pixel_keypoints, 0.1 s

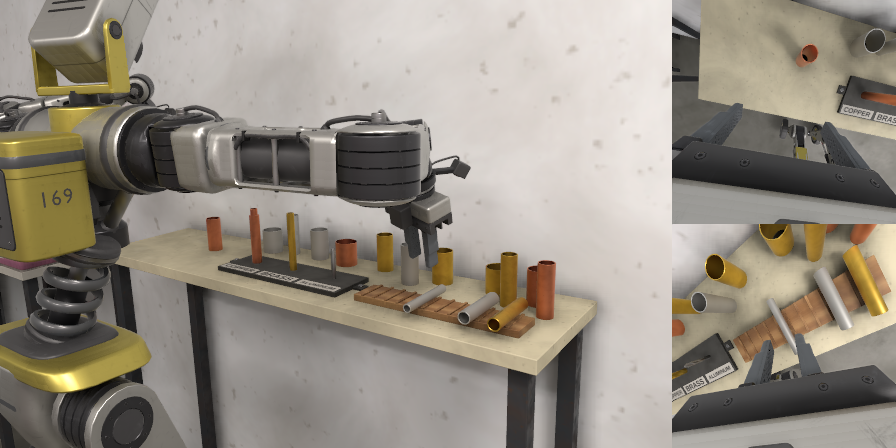R 145 51 1029, 18 84 51, 57 34 -75, 31. L -403 -104 1422, 15 92 35, 78 11 -61, 110. Base. Camera 393, -4 -97 -22

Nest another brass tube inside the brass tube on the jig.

R577452500 L313356500
